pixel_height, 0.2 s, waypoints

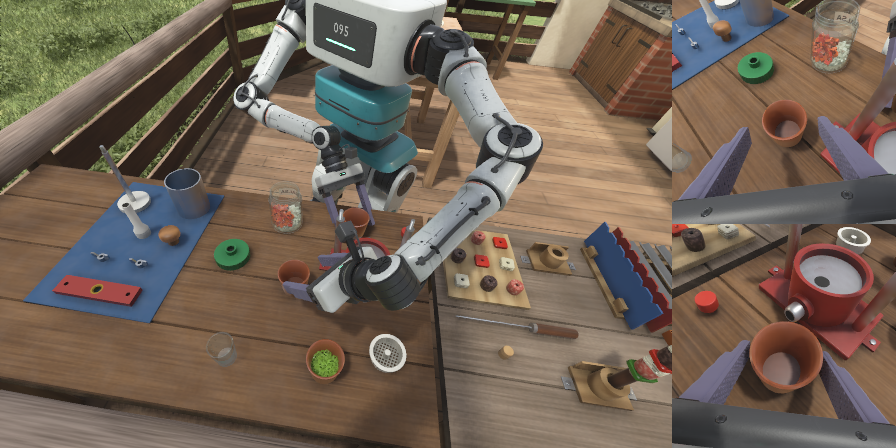R 95 641 570, 36 70 -61, -86 0 -51, 87. L -28 556 357, -51 71 49, 70 0 72, 87. Base. Camera 670, 4 74 67, 100 -6 0

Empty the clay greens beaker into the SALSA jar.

R355225033500500500500 L307274113500498500500 B500500500
